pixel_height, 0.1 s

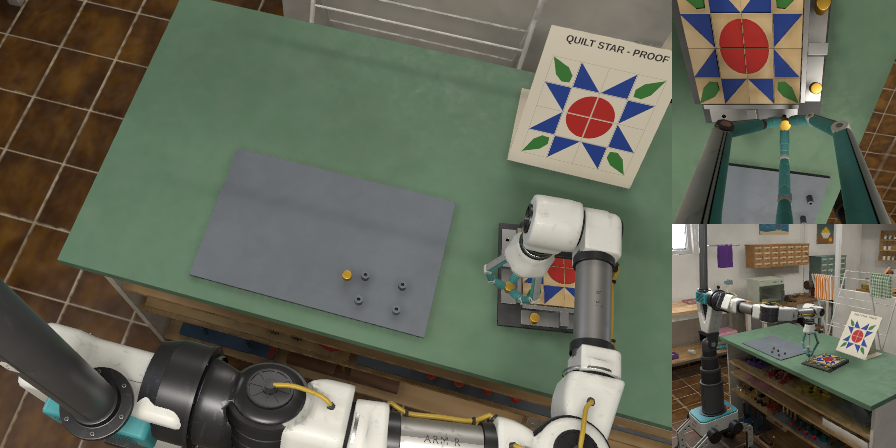R 332 1281 444, 1 100 0, -59 0 -81, 12, tips 0 -11 198, 12 7 199, -10 7 199. Base. Camera 1333, 0 91 41, 100 0 0

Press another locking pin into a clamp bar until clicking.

R509285045500500501512t500521491i469482484m531483484 B500500500
